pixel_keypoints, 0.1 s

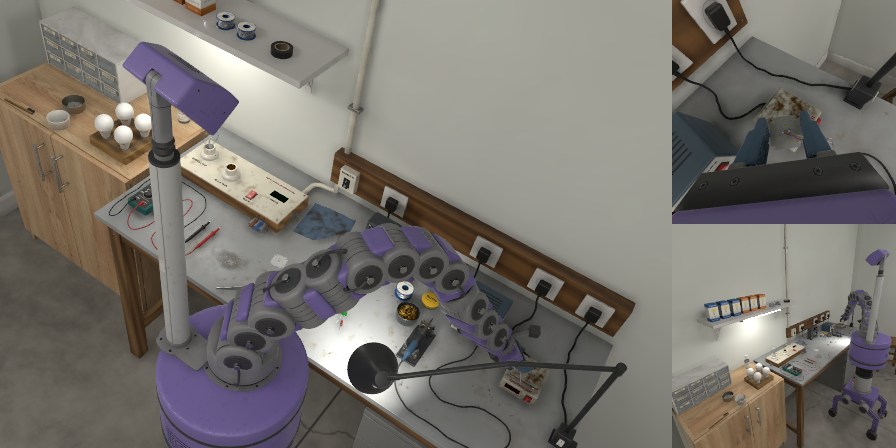R 481 348 1641, 60 45 66, 20 72 -67, 44. Base. Camera 1474, 13 -69 -71

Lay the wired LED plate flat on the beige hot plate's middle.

R673681511687689509695717512 B500500500
